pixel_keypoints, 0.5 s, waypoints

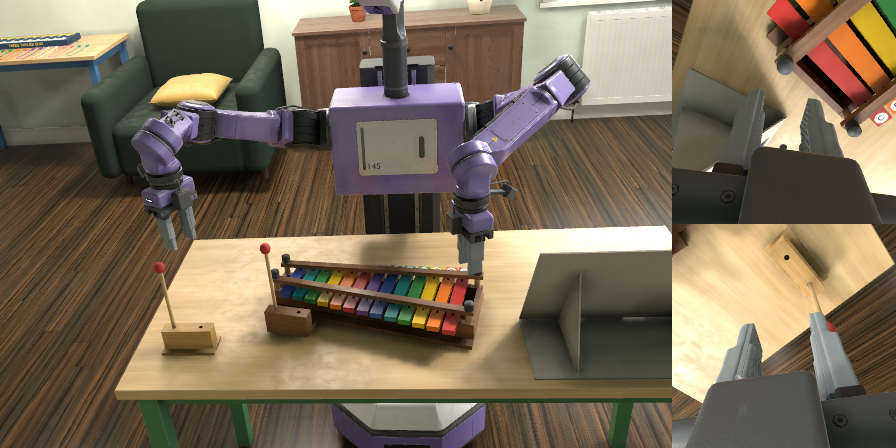R -318 28 1341, 9 87 48, -59 43 -68, 41. L 267 75 1309, 8 88 47, -26 -44 86, 32. Base. Camera 913, -8 -87 -48

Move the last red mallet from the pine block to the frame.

R306455501331524500306543502 L633475500627546500638564500 B500500500
